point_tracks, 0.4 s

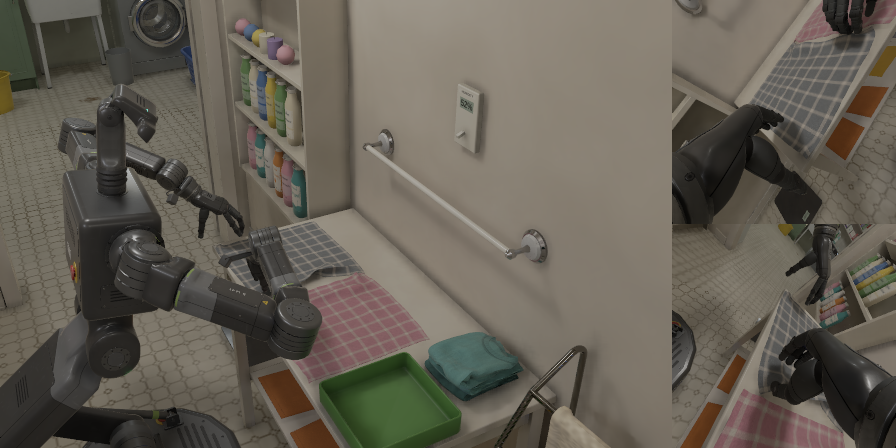R -197 151 1841, 13 80 59, -40 -50 77, 36, tips 15 21 124, 21 72 125, 4 72 125, -13 73 122, -28 75 109. L -340 27 2061, 11 86 50, -99 8 8, 96, tips 15 12 123, 21 -105 124, 4 -106 125, -12 -106 122, -27 -101 104. Base. Camera 1841, -2 -86 -50
0: (251.1, 244.8, 1.770)
1: (263.4, 286.4, 1.819)
2: (256.7, 274.4, 1.862)
3: (0.015, 0.021, 0.124)
4: (0.021, 0.072, 0.125)
5: (0.004, 0.072, 0.125)
6: (-0.013, 0.073, 0.122)
7: (-0.028, 0.075, 0.109)
10: (211.4, 196.5, 2.000)
11: (200.1, 233.8, 2.065)
12: (238.8, 230.8, 2.056)
13: (0.015, 0.012, 0.123)
14: (0.021, -0.105, 0.124)
15: (0.004, -0.106, 0.125)
16: (-0.012, -0.106, 0.122)
17: (-0.027, -0.101, 0.104)
base: (0.000, 0.000, 0.000)

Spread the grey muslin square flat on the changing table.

0: (269.3, 234.0, 1.770)
1: (277.3, 277.3, 1.816)
2: (275.8, 265.2, 1.859)
3: (0.015, 0.025, 0.124)
4: (0.021, 0.071, 0.125)
6: (-0.013, 0.072, 0.122)
7: (-0.028, 0.074, 0.109)
10: (225.2, 194.2, 1.998)
11: (213.5, 231.7, 2.058)
12: (248.9, 229.6, 2.054)
13: (0.015, 0.002, 0.124)
14: (0.021, -0.096, 0.125)
15: (0.004, -0.098, 0.125)
16: (-0.012, -0.099, 0.122)
17: (-0.028, -0.096, 0.107)
